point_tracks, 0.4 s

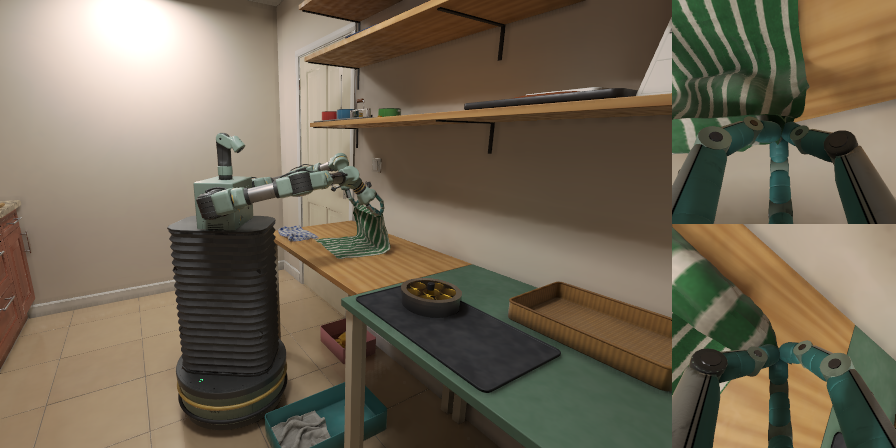R 211 -56 1660, 63 67 39, 52 1 -86, 2, tips 0 -13 142, 7 -1 146, -7 -2 145. L 107 -119 1919, 34 90 27, -60 -1 80, 2, tips 0 6 146, 10 -6 141, -5 -9 146. Base. Camera 546, 1 -97 -24
0: (364.0, 193.7, 1.613)
1: (377.6, 211.3, 1.670)
2: (380.6, 211.3, 1.650)
3: (0.000, -0.013, 0.142)
4: (0.007, -0.001, 0.146)
5: (-0.007, -0.002, 0.145)
10: (347.1, 181.2, 1.886)
11: (353.1, 201.6, 1.928)
12: (355.7, 201.4, 1.910)
13: (0.000, 0.006, 0.146)
14: (0.010, -0.006, 0.141)
15: (-0.005, -0.009, 0.146)
base: (0.000, 0.000, 0.000)

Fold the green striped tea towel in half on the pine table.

0: (358.0, 193.6, 1.604)
1: (367.5, 213.9, 1.665)
2: (372.5, 214.2, 1.634)
3: (0.000, -0.001, 0.135)
4: (-0.022, -0.013, 0.123)
5: (0.020, -0.011, 0.123)
10: (341.5, 182.7, 1.877)
11: (344.5, 203.8, 1.922)
12: (348.7, 203.9, 1.894)
13: (0.000, -0.016, 0.131)
14: (-0.006, 0.003, 0.131)
15: (0.021, 0.012, 0.122)
